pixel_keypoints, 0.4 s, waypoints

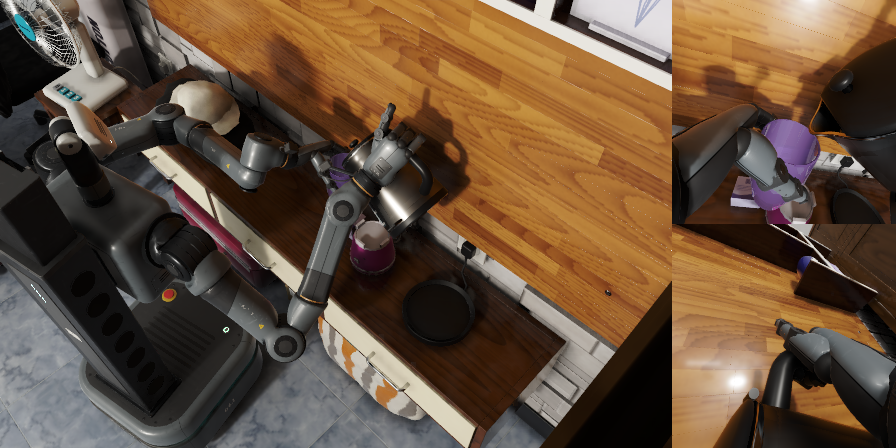R 153 -206 1259, 59 -68 45, 35 -29 -89, 0, tips 68 95 79, 23 31 71, 6 35 63, -14 47 72. L 23 -119 1464, 72 65 24, -47 71 -51, 86, tips 17 6 124, 28 -100 126, 6 -93 126, -17 -94 121. Camera 1371, -5 -61 -79

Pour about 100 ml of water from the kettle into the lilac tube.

R539402497569353498574345499t499501501i500501495m500502496r500500498 L471373499499444502516406496t502480503i503508502m498510500r500501500
